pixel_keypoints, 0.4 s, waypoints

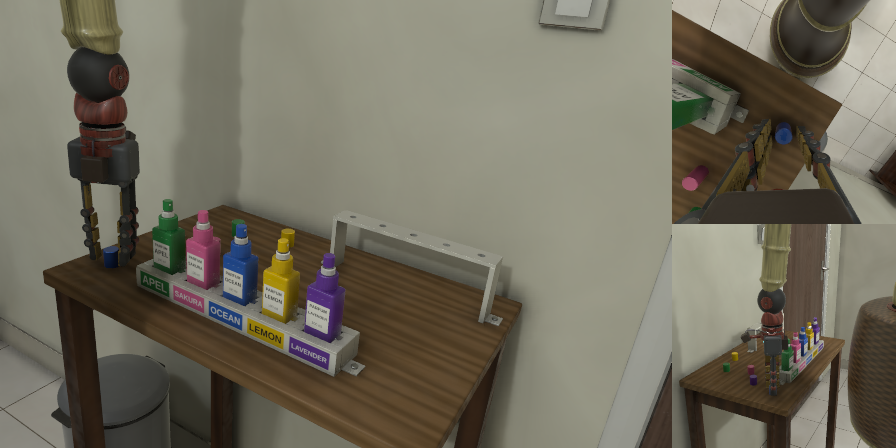R -368 39 888, -9 93 37, -100 -9 -2, 39. Base. Camera 433, 9 -92 -38

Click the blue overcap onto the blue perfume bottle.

R270432499285538500266535501
